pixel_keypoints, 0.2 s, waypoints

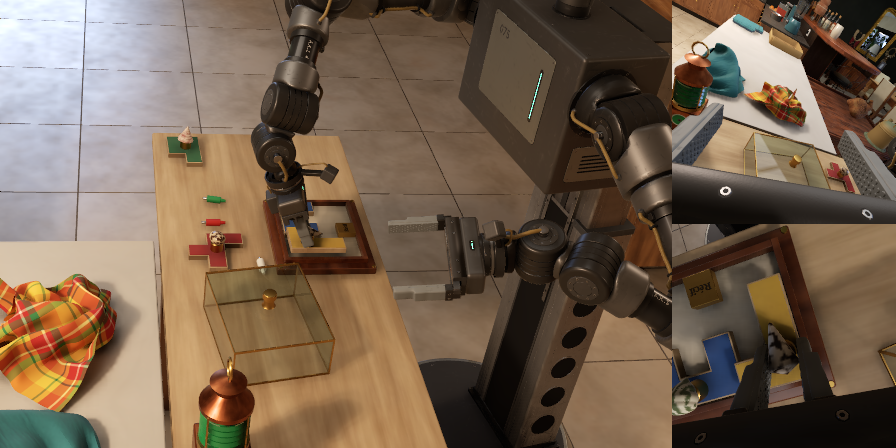R -56 21 1883, 26 76 59, 10 59 -80, 25. L 93 51 1468, -100 5 2, -3 -78 62, 110. Base. Camera 1175, 13 -81 -58

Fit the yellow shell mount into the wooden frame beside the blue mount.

R451443501470513496471522507 L642544500 B500500500
